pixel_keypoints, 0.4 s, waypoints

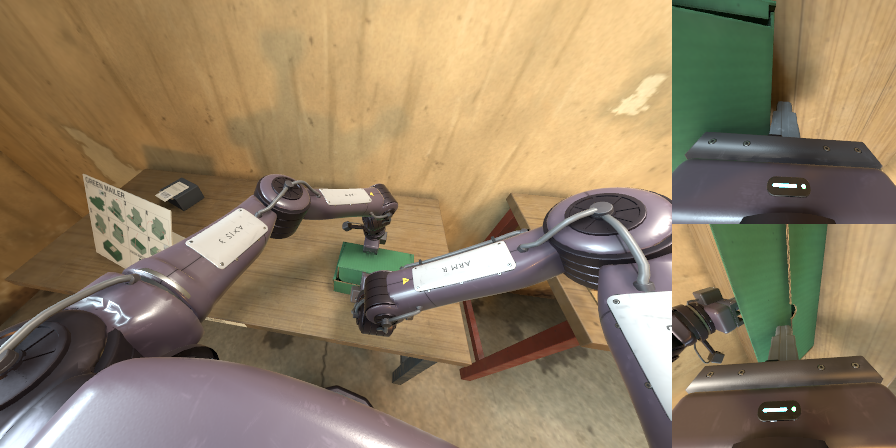R 84 179 659, 2 -4 100, -16 99 4, 0. L 126 91 826, 4 53 85, 22 -83 51, 0. Base. Head 20 48. Camera 709, 0 -67 -74

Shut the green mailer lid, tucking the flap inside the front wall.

R535599446529577458528588455 L535514509533531513532542507 B500500500
